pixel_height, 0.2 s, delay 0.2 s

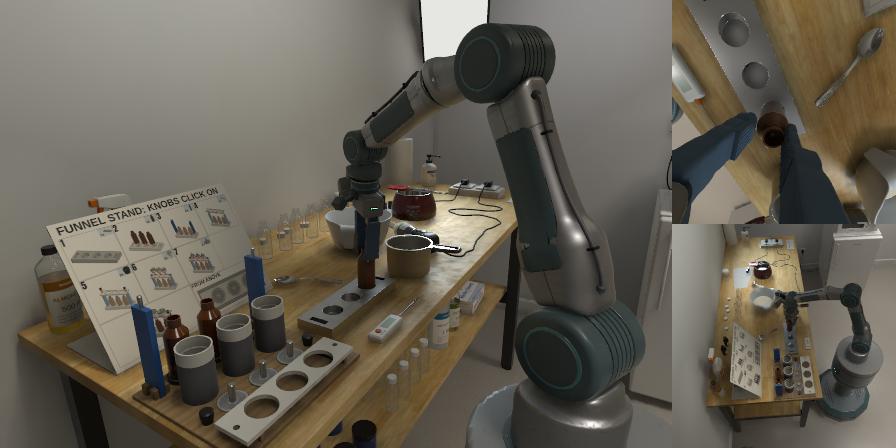R 54 367 996, -2 99 11, -28 -11 95, 35. Base. Camera 484, -1 29 96, 100 4 0

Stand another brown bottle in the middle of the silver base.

R355241141500487500500 B500500500
